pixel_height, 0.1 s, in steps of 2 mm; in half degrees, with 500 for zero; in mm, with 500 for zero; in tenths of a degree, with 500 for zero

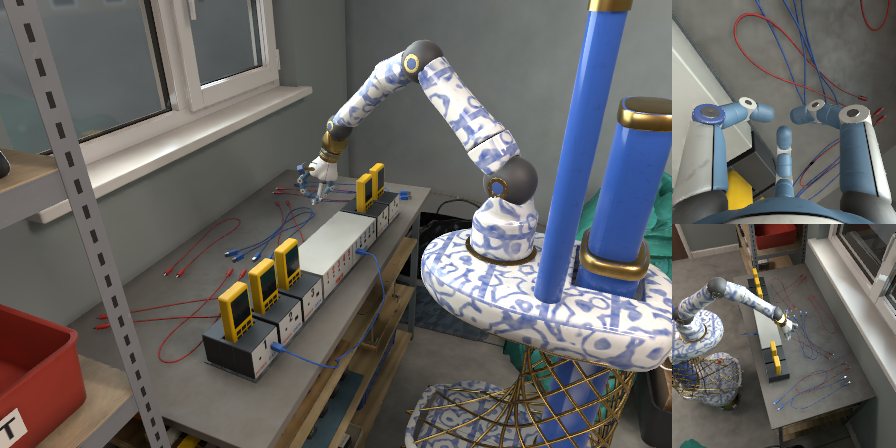R -94 613 1327, -36 93 9, -14 -15 98, 20, tips 0 -21 132, 14 8 132, -14 8 132. Base. Camera 1501, -2 47 88, 100 4 0

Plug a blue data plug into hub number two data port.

R314200428502494499501t500502501i502501501m498501501
